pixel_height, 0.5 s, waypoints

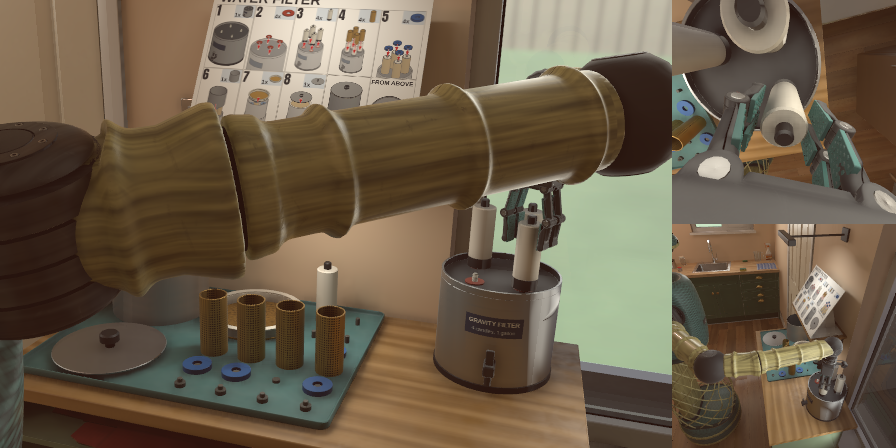R 340 355 1125, 0 100 0, 71 0 -71, 52. Base. Camera 631, 1 30 96, 100 -3 0

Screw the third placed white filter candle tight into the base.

R529233276500462500482 B500500501
